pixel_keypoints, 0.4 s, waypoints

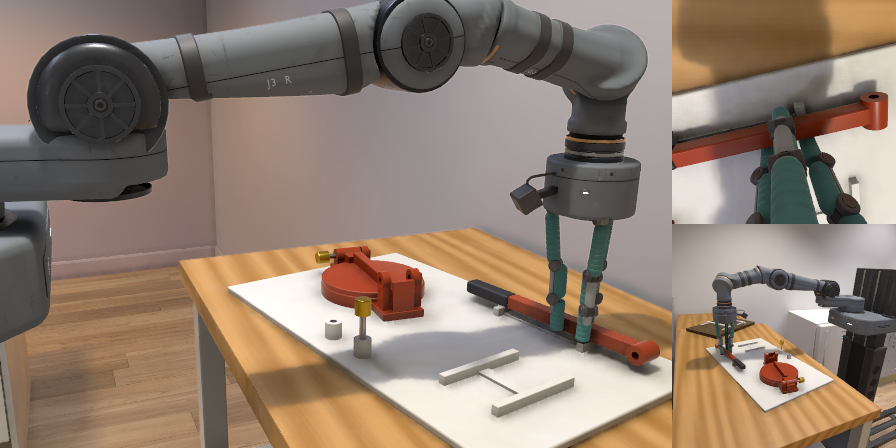R 288 118 809, -1 97 26, 90 12 -43, 27. Base. Camera 353, 0 -97 -25

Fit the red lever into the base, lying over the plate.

R728458508705598505734606511 B500500500
